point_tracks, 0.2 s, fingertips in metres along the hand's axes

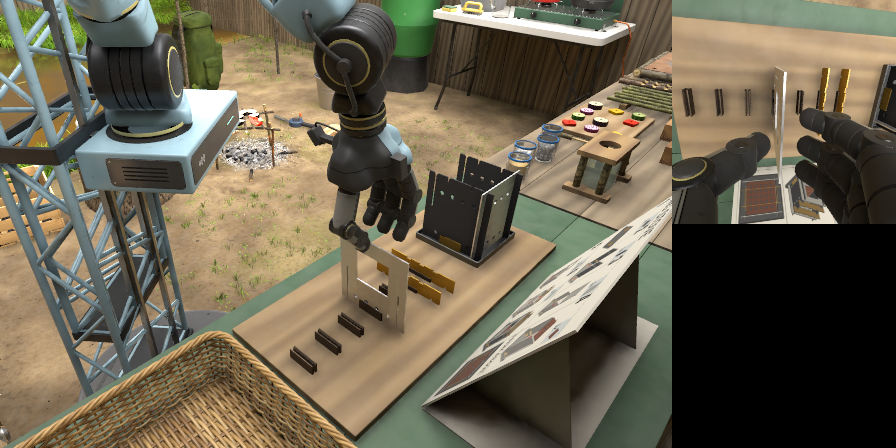R 56 8 746, 12 76 64, 69 -53 49, 26, tips 0 -26 176, 30 24 178, 0 23 178, -30 24 178. Camera 610, 1 -84 -55
0: (365.9, 162.1, 0.669)
1: (362.0, 236.6, 0.734)
2: (382.0, 220.4, 0.757)
3 thumb: (0.000, -0.026, 0.176)
4 index: (0.030, 0.024, 0.178)
5 middle: (0.000, 0.023, 0.178)
6 ring: (-0.030, 0.024, 0.178)

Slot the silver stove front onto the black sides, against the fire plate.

0: (366.3, 164.5, 0.672)
1: (362.9, 238.1, 0.738)
2: (381.7, 222.9, 0.759)
3 thumb: (0.000, -0.024, 0.176)
4 index: (0.030, 0.022, 0.178)
5 middle: (0.000, 0.021, 0.178)
6 ring: (-0.030, 0.021, 0.178)
